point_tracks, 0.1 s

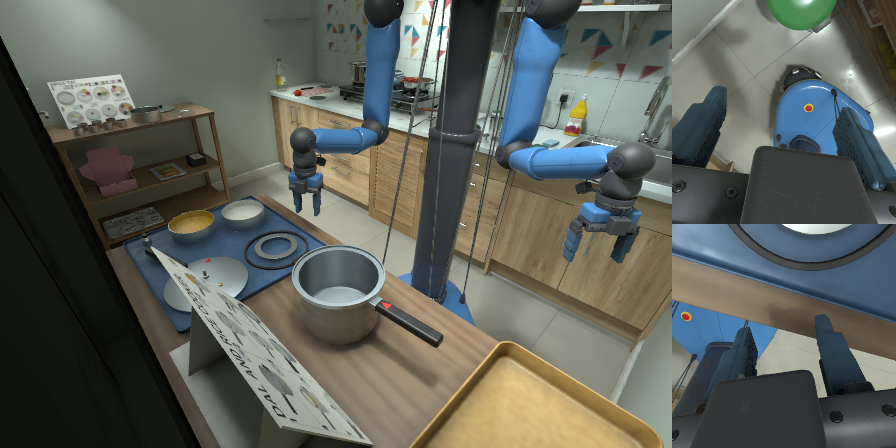R -89 -46 1074, 1 85 53, -94 -17 29, 52. L 591 71 779, 3 88 48, -99 -2 11, 94. Base. Camera 620, -2 -84 -54
0: (304.5, 173.6, 1.010)
1: (317.4, 210.3, 1.064)
2: (296.6, 206.8, 1.085)
10: (610.5, 207.0, 0.722)
11: (565.6, 253.2, 0.785)
12: (618.9, 254.8, 0.773)
base: (0.000, 0.000, 0.000)

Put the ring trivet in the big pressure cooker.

0: (304.0, 174.1, 1.010)
1: (317.0, 210.8, 1.063)
2: (296.2, 207.2, 1.085)
10: (610.2, 207.5, 0.721)
11: (565.2, 253.8, 0.785)
12: (618.7, 255.3, 0.772)
base: (0.031, -0.011, 0.009)
